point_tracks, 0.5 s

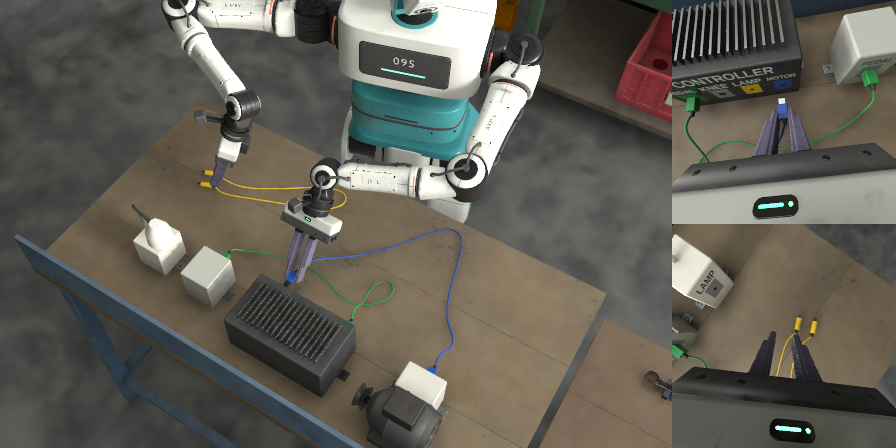R -293 -119 1963, -34 56 75, 10 -78 62, 30. L -96 115 1832, -29 87 40, -84 -43 33, 17. Base. Camera 1607, -2 -58 -82
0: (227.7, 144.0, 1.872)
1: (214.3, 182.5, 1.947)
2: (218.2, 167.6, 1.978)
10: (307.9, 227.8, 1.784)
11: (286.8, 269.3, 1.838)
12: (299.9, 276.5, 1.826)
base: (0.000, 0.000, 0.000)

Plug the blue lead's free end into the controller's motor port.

0: (217.7, 144.6, 1.900)
1: (201.6, 178.1, 1.981)
2: (207.2, 163.0, 2.009)
10: (307.8, 227.7, 1.784)
11: (289.8, 270.8, 1.835)
12: (296.9, 274.8, 1.829)
